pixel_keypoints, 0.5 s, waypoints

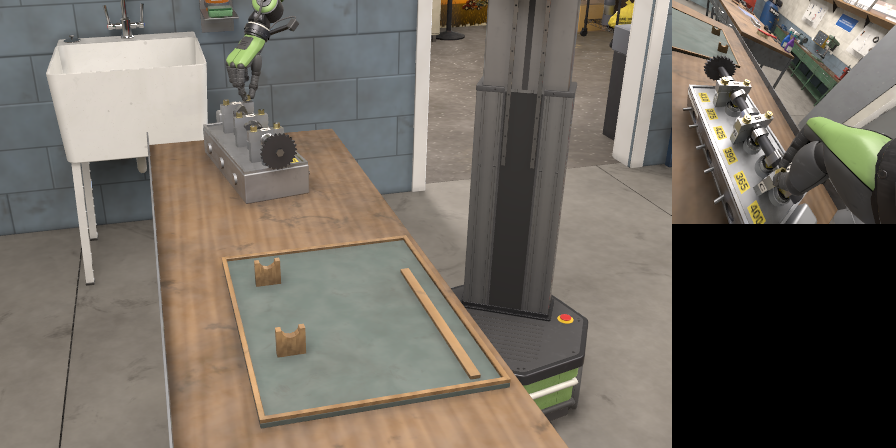R -215 -317 1938, 1 91 42, -60 34 -72, 1, tips 16 36 125, 16 59 125, 7 45 63, -11 43 56. Base. Camera 1562, -1 -90 -43

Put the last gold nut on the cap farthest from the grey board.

R409232500416304502408308499t489499500i510501500m500500503r500499503 B500500500
